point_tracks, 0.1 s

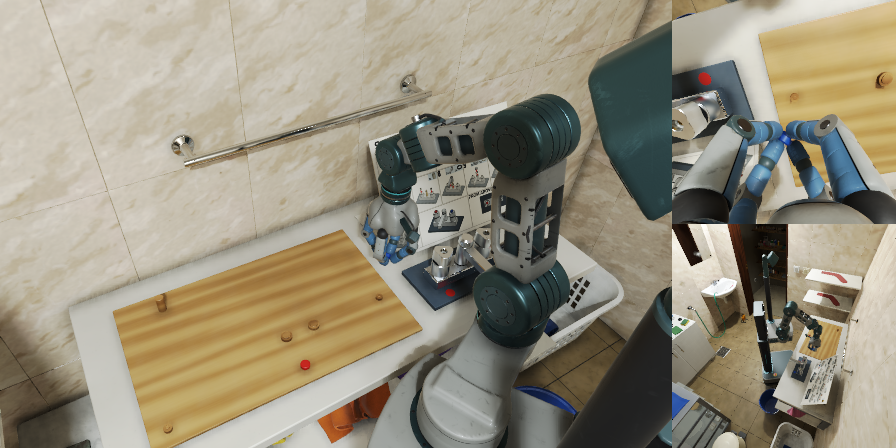R 113 64 1120, -2 75 66, -88 -33 34, 15, tips 0 -16 158, 17 0 158, 0 18 158, -13 0 157. Base. Camera 916, 2 -74 -67
0: (392.2, 210.3, 1.041)
1: (394.2, 255.3, 1.114)
2: (379.6, 249.7, 1.126)
3: (0.000, -0.016, 0.158)
4: (0.017, 0.000, 0.158)
5: (0.000, 0.018, 0.158)
6: (-0.013, 0.000, 0.157)
base: (0.000, 0.000, 0.000)

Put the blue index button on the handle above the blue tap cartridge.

0: (416.0, 200.9, 1.047)
1: (413.7, 244.7, 1.124)
2: (404.8, 241.8, 1.131)
3: (0.000, -0.009, 0.155)
4: (0.007, 0.000, 0.154)
5: (0.002, 0.007, 0.153)
6: (-0.009, 0.000, 0.154)
